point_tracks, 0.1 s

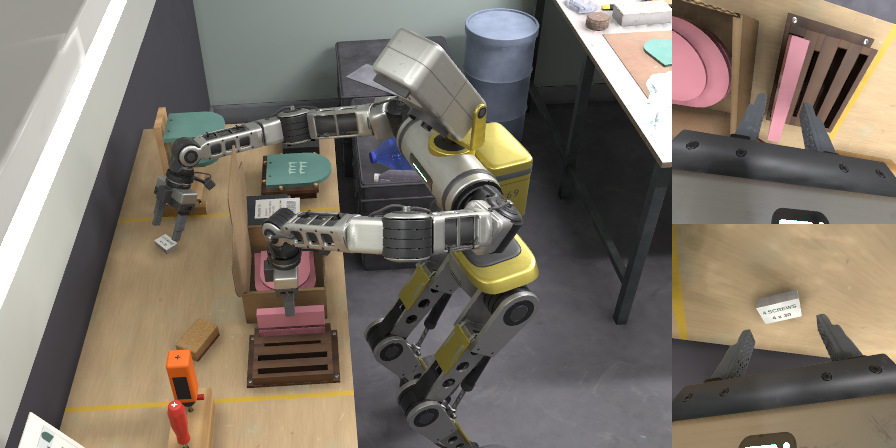R -430 11 1929, -30 90 32, 69 44 -57, 77. L -98 166 1619, 4 77 64, 5 64 -77, 42. Base. Camera 1277, -4 -77 -64
0: (176.9, 184.0, 1.891)
1: (155.0, 219.0, 1.957)
2: (176.6, 235.8, 1.901)
10: (284.4, 259.6, 1.542)
11: (289.0, 311.6, 1.595)
12: (288.8, 290.8, 1.642)
base: (0.000, 0.000, 0.000)

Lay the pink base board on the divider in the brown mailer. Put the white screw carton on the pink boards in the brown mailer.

0: (177.0, 185.7, 1.895)
1: (155.0, 220.5, 1.960)
2: (176.6, 237.4, 1.904)
10: (284.6, 261.8, 1.546)
11: (289.2, 313.6, 1.599)
12: (289.0, 292.8, 1.646)
